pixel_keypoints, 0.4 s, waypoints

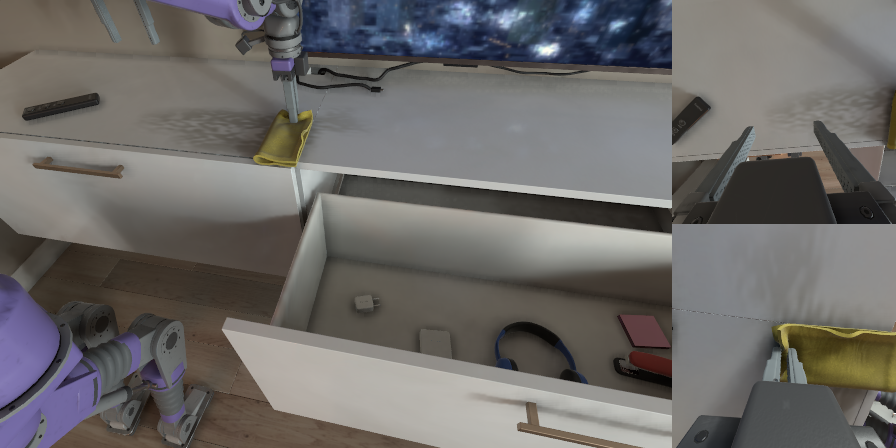R -94 -246 793, 4 67 75, -17 74 -65, 8. L -419 -389 729, 4 66 75, 98 13 -17, 80. Camera 1208, -4 -66 -75

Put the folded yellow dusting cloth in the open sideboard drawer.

R447247473456326474454334479 L268127501
